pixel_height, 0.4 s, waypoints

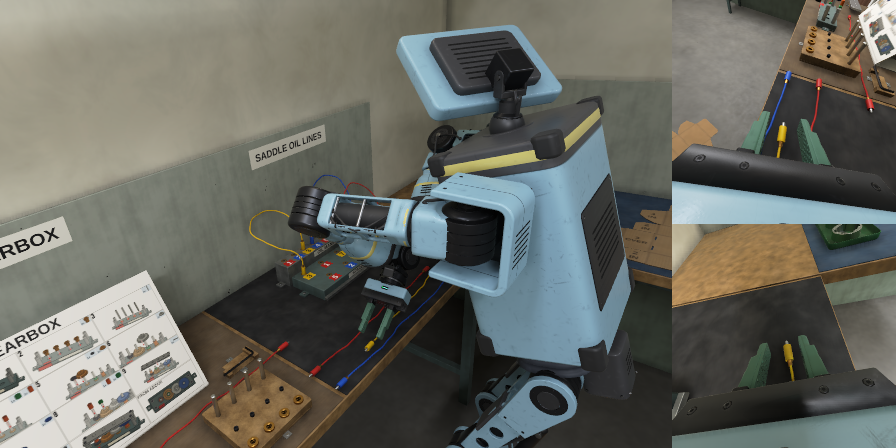R 316 714 1263, 47 57 68, 82 1 -57, 40. L 32 708 843, -46 57 -68, -83 0 56, 40. Base. Camera 760, -3 44 90, 100 8 0

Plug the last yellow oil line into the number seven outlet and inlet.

R447243043500500500491 L370331047500500500491 B500500500
